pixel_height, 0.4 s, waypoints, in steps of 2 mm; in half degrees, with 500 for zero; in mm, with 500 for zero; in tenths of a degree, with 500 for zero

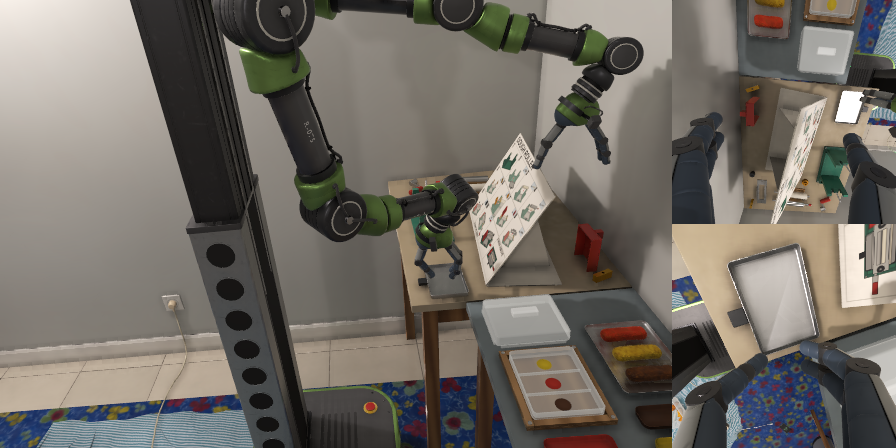R 180 780 1051, 15 99 4, 97 -14 -21, 35, tips 0 -26 146, 12 25 147, -12 25 147. L 479 507 1059, 0 100 0, -100 0 1, 126, tips 0 75 145, 12 -74 147, -12 -74 147. Base. Camera 1659, -6 50 86, 99 12 0

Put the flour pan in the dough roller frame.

R420268426494479508501t500500500i500500500m500500500 L570159576t500500500i500500500m500500500 B500500500
